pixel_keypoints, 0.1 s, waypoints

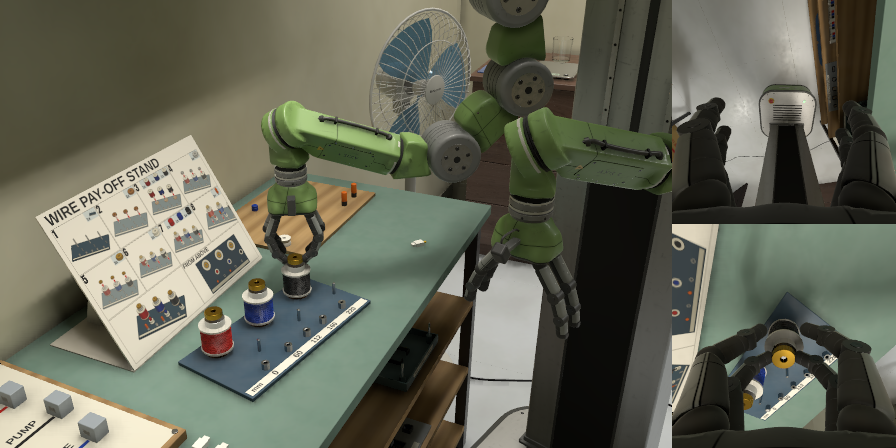R -78 54 1360, 3 89 45, 100 -4 2, 36, tips 18 -26 146, 18 26 146, -18 19 145, -18 -20 146. L 271 119 1034, 3 89 45, -74 -28 61, 126, tips 18 74 147, 18 -74 147, -18 -74 147, -18 74 147. Base. Camera 748, -3 -89 -45

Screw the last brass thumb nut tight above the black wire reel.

R459456499449537507477544490i500500500m500484494r500518493 L690512500639595500729647500 B500500500
